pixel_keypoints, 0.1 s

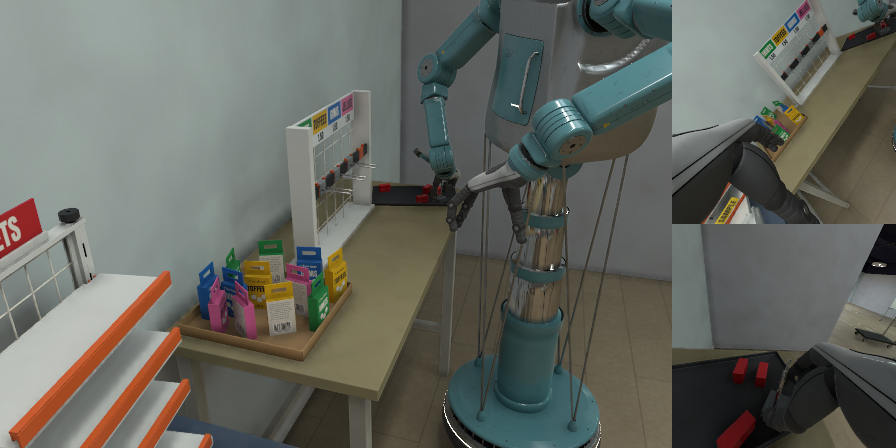R 341 -108 1856, -22 65 72, 80 -30 52, 21, tips 15 21 124, 15 72 125, 6 43 74. L 266 10 989, 3 91 40, 81 21 -54, 96, tips 15 12 123, 21 -106 124, 4 -106 125. Base. Camera 703, -4 -91 -40

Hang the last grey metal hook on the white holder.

R616414502599456504605452501t500503499i500496499m500500499 B500500500
